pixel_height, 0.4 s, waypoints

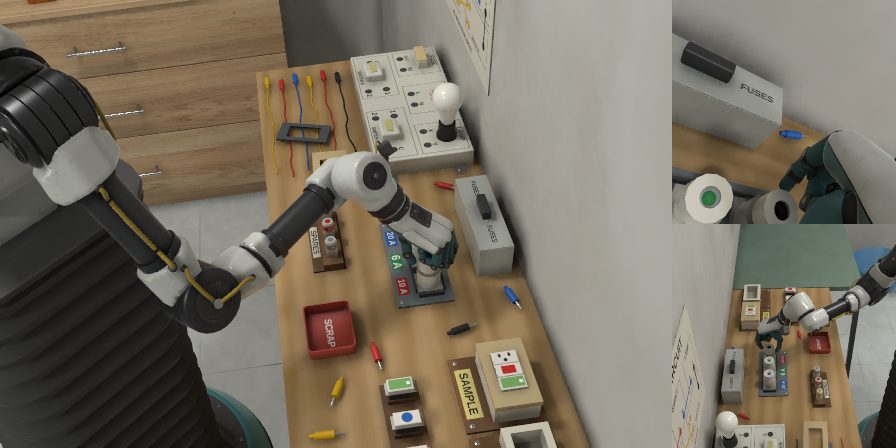R 86 1027 944, 0 100 1, 98 0 -21, 27, tips 15 18 124, 15 76 125, 7 44 74, -10 41 66, -21 40 59. Base. Camera 1093, -5 70 71, 100 7 0

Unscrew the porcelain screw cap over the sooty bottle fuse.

R428260065499605501499t500501500m500500500r500500499l500499501 B500500500
